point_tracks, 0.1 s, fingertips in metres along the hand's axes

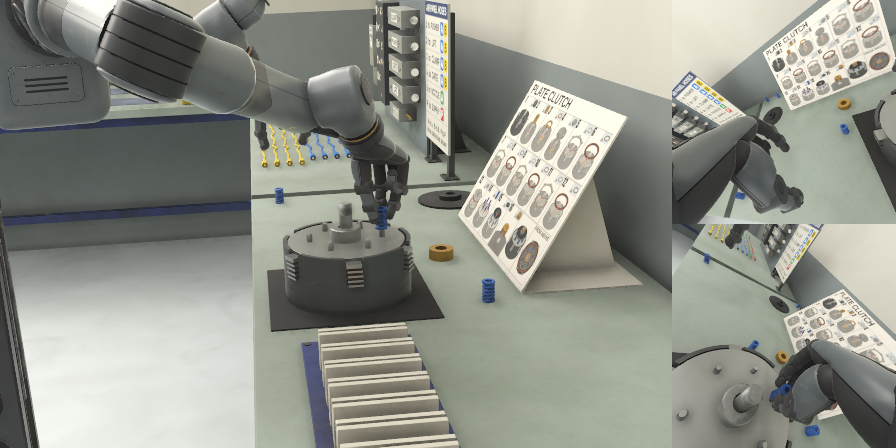R 65 -20 1292, 7 95 29, 54 -28 79, 11, tips 17 34 123, 25 60 124, 6 62 124, -14 43 56. L -94 -150 1486, 4 96 29, -85 18 -49, 35, tips 17 -11 124, 27 -81 125, 6 -44 75, -13 -40 67. Base. Camera 493, -4 -96 -29
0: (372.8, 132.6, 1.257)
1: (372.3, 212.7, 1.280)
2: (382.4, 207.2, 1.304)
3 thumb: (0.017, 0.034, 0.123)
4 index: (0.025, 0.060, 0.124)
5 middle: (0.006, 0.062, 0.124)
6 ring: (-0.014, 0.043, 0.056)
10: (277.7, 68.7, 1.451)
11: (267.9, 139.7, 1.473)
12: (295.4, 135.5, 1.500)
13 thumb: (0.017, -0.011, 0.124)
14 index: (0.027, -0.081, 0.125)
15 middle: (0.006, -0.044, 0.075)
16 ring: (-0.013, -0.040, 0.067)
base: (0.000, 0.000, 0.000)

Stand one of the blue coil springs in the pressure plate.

0: (373.0, 136.0, 1.258)
1: (374.3, 215.0, 1.285)
2: (380.9, 211.4, 1.301)
3 thumb: (0.018, 0.044, 0.120)
4 index: (0.025, 0.055, 0.122)
5 middle: (0.006, 0.055, 0.121)
6 ring: (-0.013, 0.042, 0.056)
10: (277.9, 68.7, 1.452)
11: (268.0, 139.8, 1.473)
12: (295.5, 135.6, 1.500)
13 thumb: (0.016, -0.011, 0.124)
16 ring: (-0.013, -0.041, 0.066)
